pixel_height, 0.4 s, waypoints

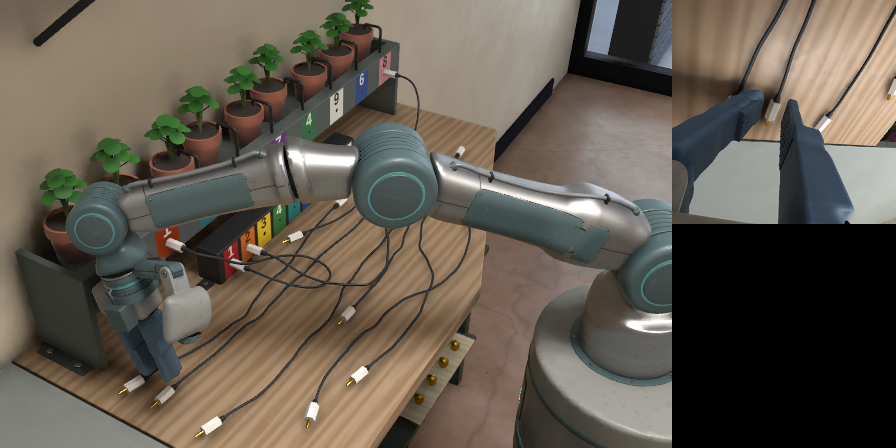R -234 838 813, 26 96 -14, 83 -30 -47, 24. Base. Camera 886, 0 58 81, 100 -1 0

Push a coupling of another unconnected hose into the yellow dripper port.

R168373039500504500494 B500500500
